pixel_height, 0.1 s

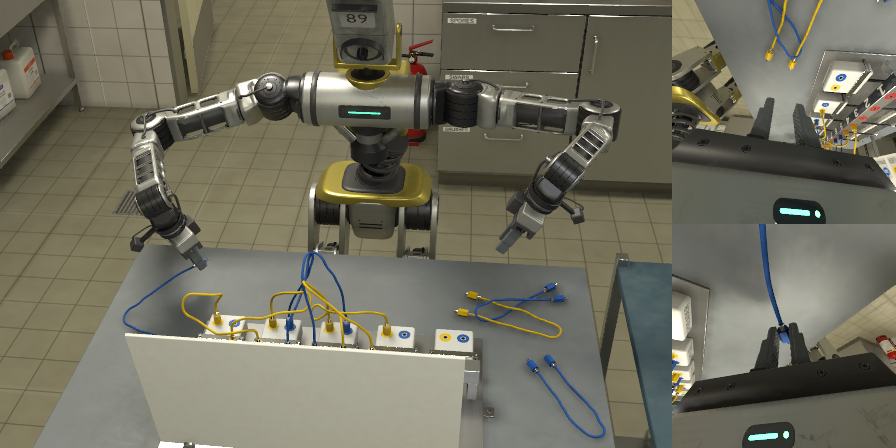R -351 1153 1527, 30 93 21, -57 0 82, 15. L 309 1037 1411, -45 88 15, -33 0 -94, 28. Base. Camera 1240, -2 57 82, 100 4 0

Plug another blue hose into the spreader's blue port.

R197239144500500500485 L504241203 B500500500
